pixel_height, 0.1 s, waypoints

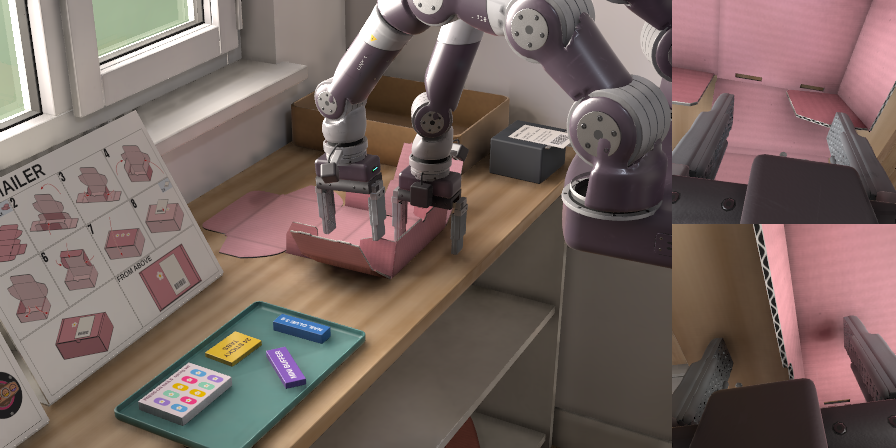R 139 854 1701, -1 100 0, -89 -1 46, 94. L 12 799 1637, 7 100 -3, 88 -8 -47, 79. Base. Camera 877, -1 44 90, 100 2 0

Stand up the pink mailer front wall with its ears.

R424238021501500503470 L354232069500500501501 B500500500
